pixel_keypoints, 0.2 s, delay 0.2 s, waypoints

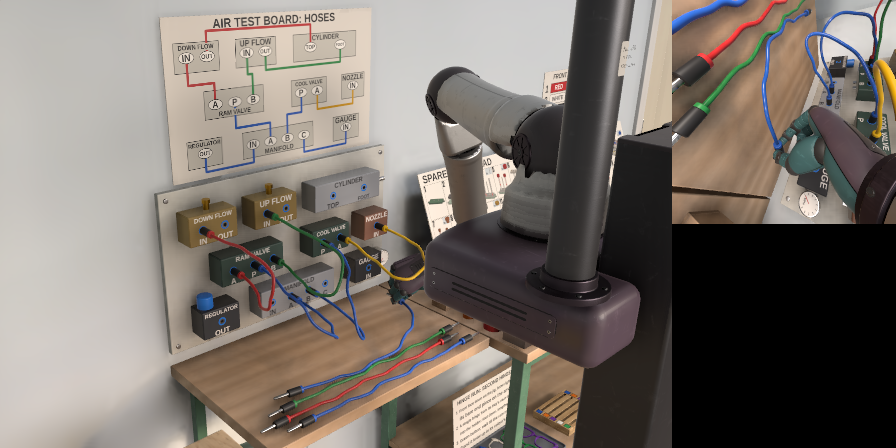R 144 168 1559, -27 51 82, -84 30 -46, 2, tips 16 35 124, 16 58 125, 7 45 63, -10 43 56, -22 42 51. Base. Camera 1604, 0 -94 -35

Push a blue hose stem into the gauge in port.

R574547502556583499551587501t502518494i503483494m500500500r501499500l501499500 B500500500
